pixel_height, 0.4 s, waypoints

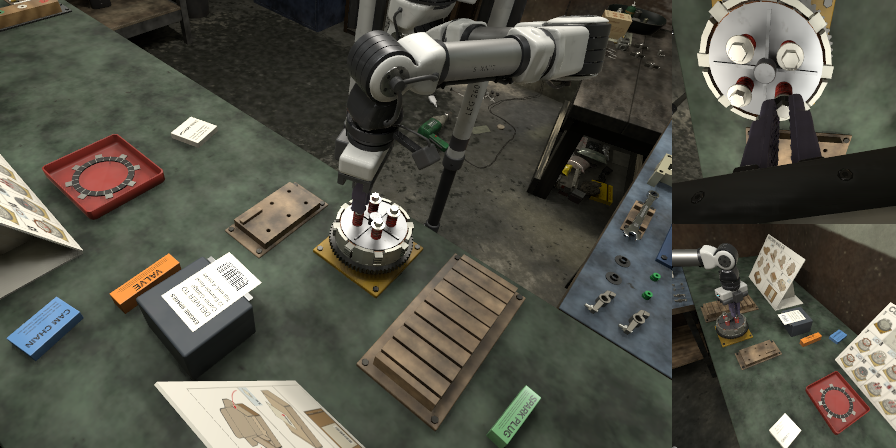R 73 484 488, 1 100 0, -38 0 -92, 11. Base. Camera 610, 5 74 67, 100 -7 0

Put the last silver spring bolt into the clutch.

R359203119500502500489 B500500500
